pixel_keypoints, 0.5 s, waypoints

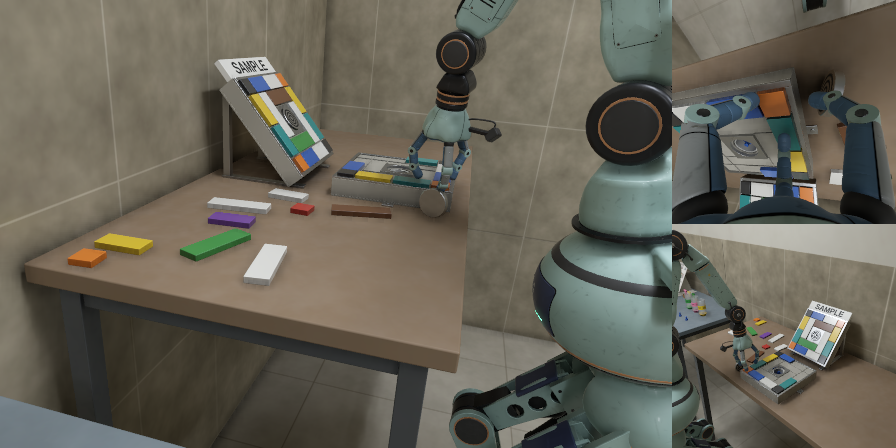R 207 -96 1020, -6 85 53, -87 22 -45, 63, tips 0 -40 147, 35 20 146, -34 20 147. Base. Camera 328, 6 -93 -36

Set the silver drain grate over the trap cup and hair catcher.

R604344486611425486577435482t500500500i500500500m500500500 B500500500
